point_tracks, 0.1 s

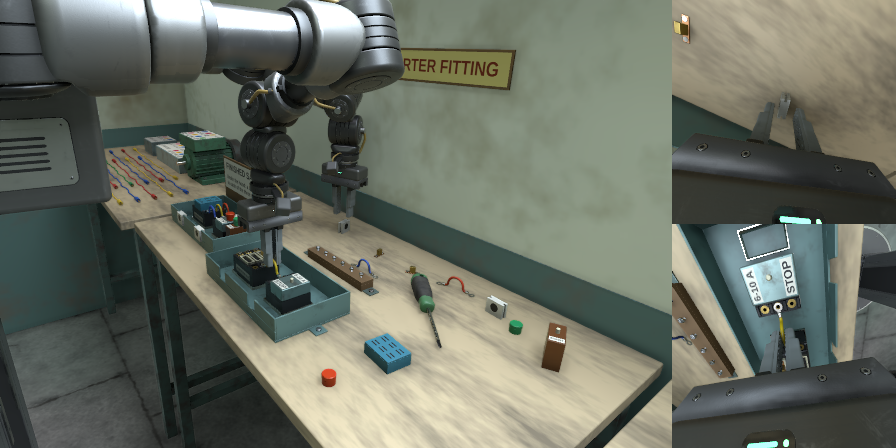R -122 66 860, -2 93 37, -81 21 -55, 7. L 19 -34 1160, -2 93 37, -83 -23 52, 28. Camera 1272, 2 -93 -36
0: (268.9, 197.9, 0.816)
1: (277.6, 255.8, 0.868)
2: (264.9, 259.3, 0.853)
10: (343.7, 164.3, 1.116)
11: (334.7, 207.7, 1.173)
12: (350.2, 211.7, 1.148)

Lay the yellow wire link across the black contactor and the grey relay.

0: (268.9, 196.9, 0.816)
1: (280.2, 254.2, 0.870)
2: (262.3, 259.2, 0.849)
10: (344.0, 164.6, 1.117)
11: (335.0, 208.0, 1.175)
12: (350.4, 211.9, 1.150)
